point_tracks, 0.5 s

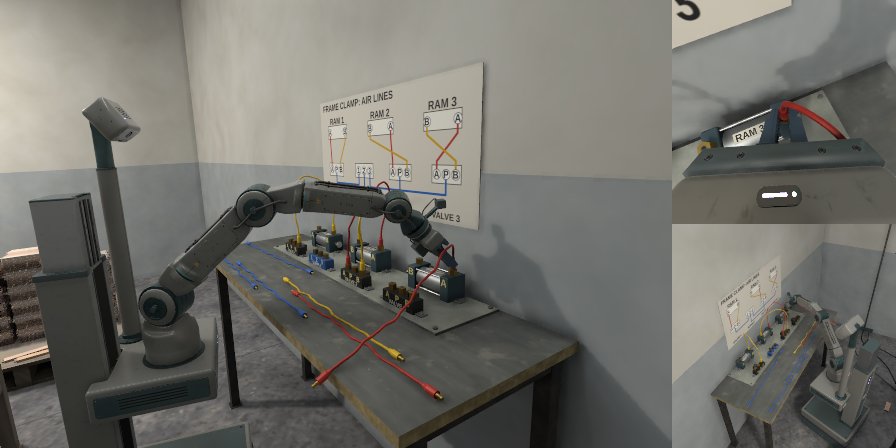R 309 104 1025, 69 67 28, 21 18 -96, 13. Base. Camera 429, -4 -98 -20
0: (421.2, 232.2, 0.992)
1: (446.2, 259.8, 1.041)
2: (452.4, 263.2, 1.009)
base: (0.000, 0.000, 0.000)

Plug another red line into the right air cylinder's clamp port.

0: (421.3, 232.3, 0.992)
1: (444.9, 259.1, 1.049)
2: (453.8, 264.1, 1.002)
